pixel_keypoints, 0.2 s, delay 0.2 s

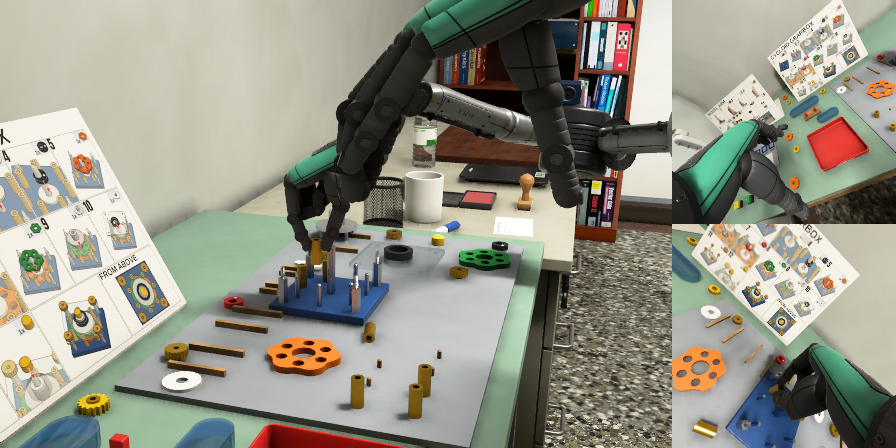R -27 21 978, 0 96 28, -99 -4 14, 2, tips 15 34 124, 16 56 126, 6 45 63, -10 42 56, -22 42 51. L 73 -25 446, -1 96 28, 98 7 -21, 96, tips 15 12 123, 21 -106 124, 4 -106 125, -13 -107 122, -28 -104 102. Base. Camera 408, 1 -96 -28

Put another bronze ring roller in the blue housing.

R460400534467534534454534533t503516495i503483494m500500500r500500500l501499500 L636124500 B500500500
